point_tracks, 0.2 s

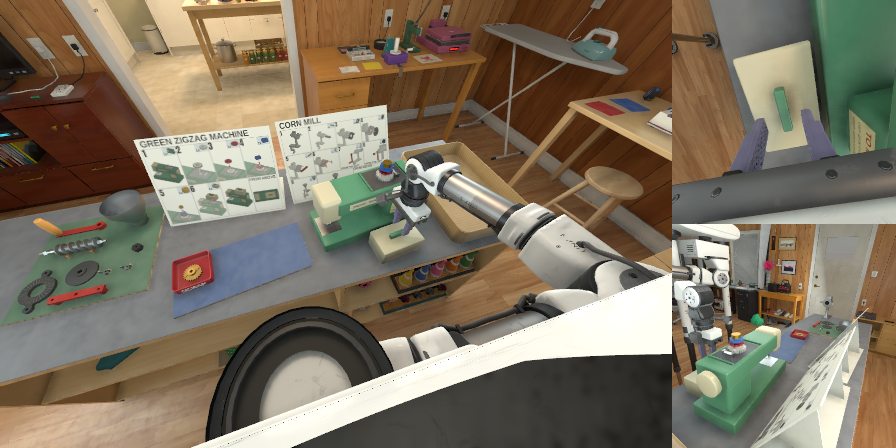R 200 5 687, 0 60 80, -39 -74 55, 40. Base. Camera 671, 0 -60 -80
0: (410.8, 197.8, 0.591)
1: (405.7, 232.0, 0.671)
2: (395.0, 217.6, 0.704)
base: (0.000, 0.000, 0.000)

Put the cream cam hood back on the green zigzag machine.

0: (409.4, 200.9, 0.602)
1: (404.5, 234.1, 0.682)
2: (394.0, 219.8, 0.715)
